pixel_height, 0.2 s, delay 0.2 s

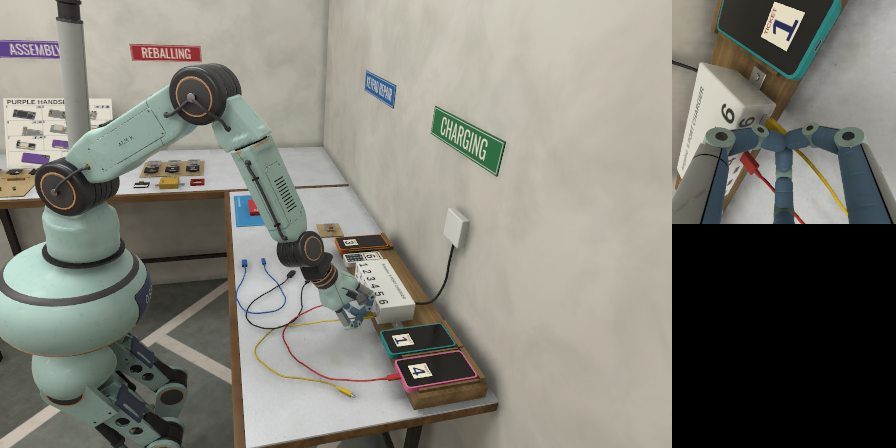R 96 658 792, 58 80 16, -78 60 -16, 1, tips 0 -6 131, 8 5 132, -9 5 132. Base. Camera 708, 2 46 89, 100 -5 0

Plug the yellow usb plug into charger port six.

R364315051500500500499t500500500i496498497m504498497
